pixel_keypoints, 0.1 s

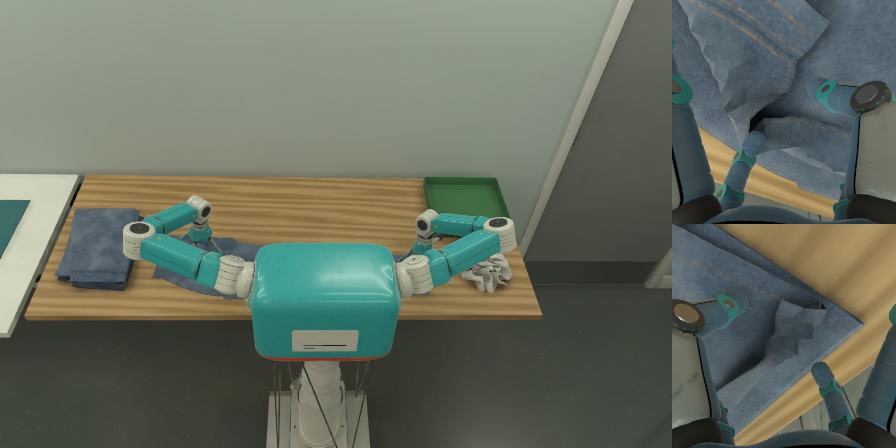R 317 164 2093, -4 82 57, -15 56 -81, 72, tips 0 -43 123, 96 0 108, 0 42 123, -91 0 113. L -507 95 2083, -12 72 69, 33 -62 71, 50, tips 0 32 123, 93 0 111, 0 -31 123, -91 0 113. Base. Camera 1643, 4 -70 -71

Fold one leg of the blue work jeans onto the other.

R585522506581553498582569506t500511499i500500500m500487499r496500495 L367494511372522509360538504t500500500i502500498m500499500r497500497 B500500500
